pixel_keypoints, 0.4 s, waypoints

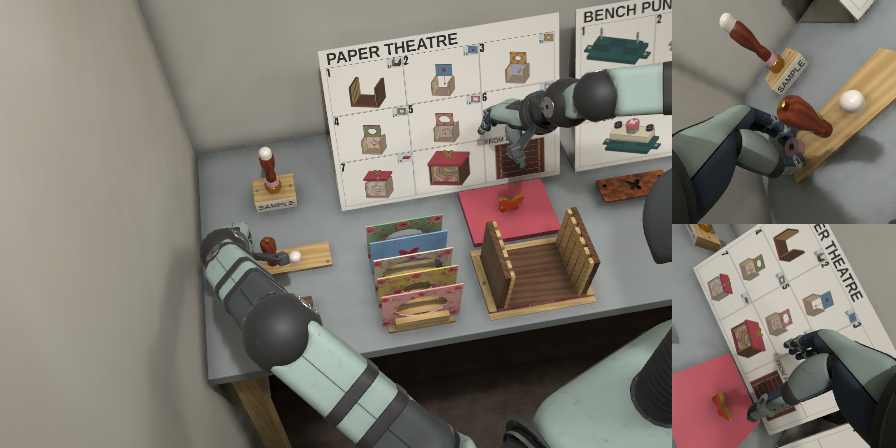R 281 -132 1168, 8 57 82, -51 -68 52, 81, tips 13 -10 103, 18 89 104, 3 90 105, -11 90 102. L -160 62 1237, 8 57 82, 17 80 -57, 20, tips 12 -21 105, 20 -54 106, 6 -53 106, -9 -34 55. Base. Camera 1856, -8 -57 -82

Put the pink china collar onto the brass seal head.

R673306500 L397494500412559504410543496t502485496i499508498m499506497r500500497 B500500500
